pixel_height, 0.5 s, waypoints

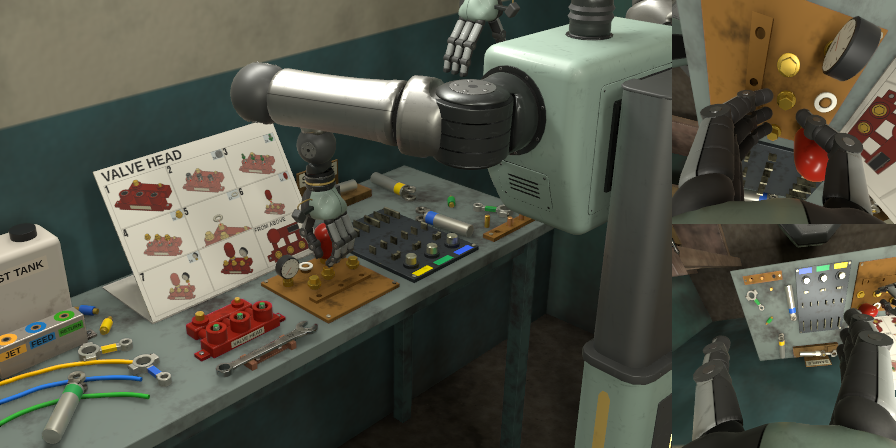R 287 477 1761, 0 100 0, -77 0 -64, 126, tips 0 -75 145, 23 74 147, 0 74 147, -23 74 147. L -40 815 1557, 6 100 -4, -80 7 59, 27, tips 0 23 145, 23 -21 146, 0 -21 147, -23 -21 146. Base. Camera 873, -1 43 90, 100 3 0

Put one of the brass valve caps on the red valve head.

R479059396 L326263032500498501500t500500500i500500500m500500500r500500500 B500500500
